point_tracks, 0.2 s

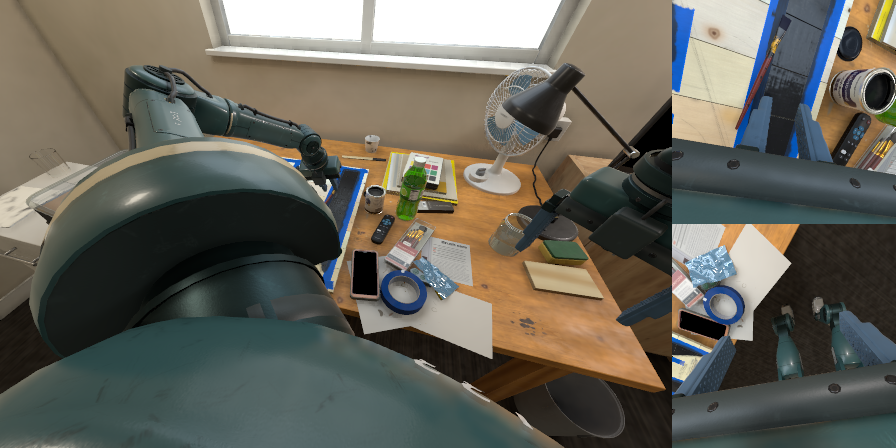R 297 63 305, 0 70 71, 50 62 -61, 110. L -19 -119 781, 27 42 87, 96 -2 -29, 26. Camera 585, 0 -70 -71
0: (664.6, 199.3, 0.219)
1: (521.9, 238.9, 0.344)
2: (637.2, 317.3, 0.266)
10: (316.7, 162.3, 0.677)
11: (336.1, 185.5, 0.775)
12: (322.4, 186.4, 0.788)

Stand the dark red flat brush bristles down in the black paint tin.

0: (664.5, 199.3, 0.219)
1: (521.9, 238.9, 0.344)
2: (637.2, 317.2, 0.266)
10: (315.1, 168.8, 0.694)
11: (333.1, 190.0, 0.795)
12: (320.0, 189.0, 0.809)
